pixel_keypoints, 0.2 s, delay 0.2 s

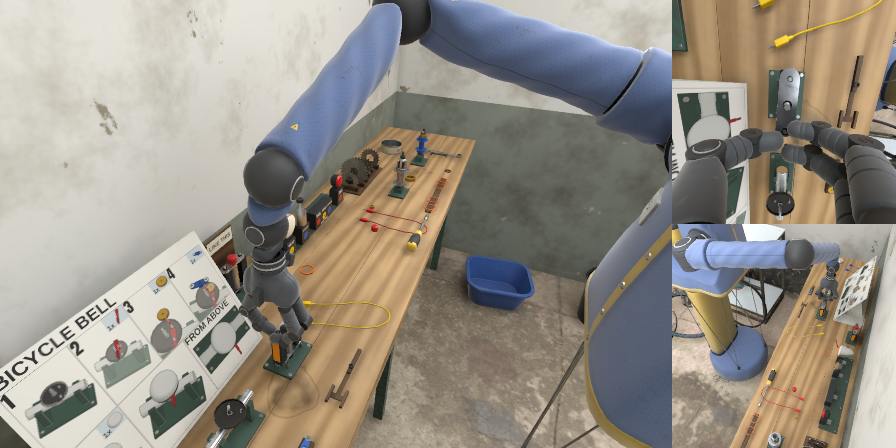R -123 224 800, -2 84 54, 91 24 -34, 0, tips 0 -12 159, 15 13 161, -15 8 160. Base. Camera 736, 2 -84 -54

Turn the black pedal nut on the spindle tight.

R434596504436659505439665502t500506496i500494496m500498498 B500500500
